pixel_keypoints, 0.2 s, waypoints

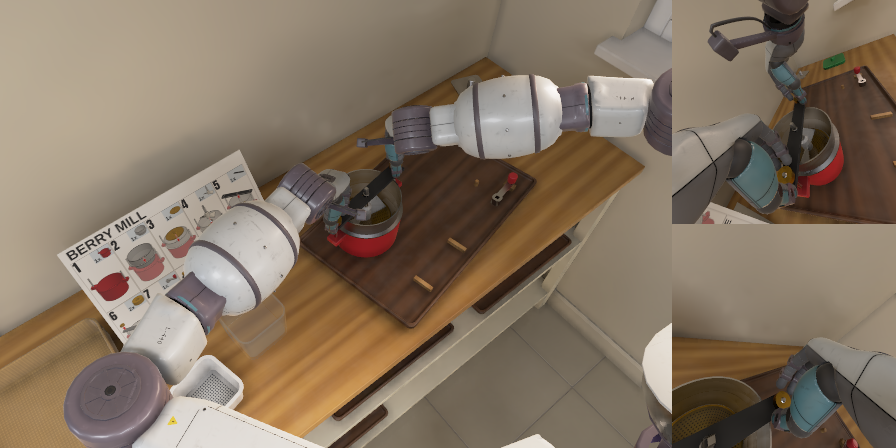R 140 -147 1273, 3 57 82, 5 -82 56, 32, tips 20 31 154, 34 83 155, 9 84 155. L -2 -15 1187, 2 57 82, -21 80 -56, 31, tips 22 -32 153, 33 -82 154, 9 -84 155. Base. Camera 1146, -2 -57 -82

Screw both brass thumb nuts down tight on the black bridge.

R562351501561417502556396499t501501500i500500500m500501500 L497436500499500501497476499t499499500i500498500m500500500 B500500500
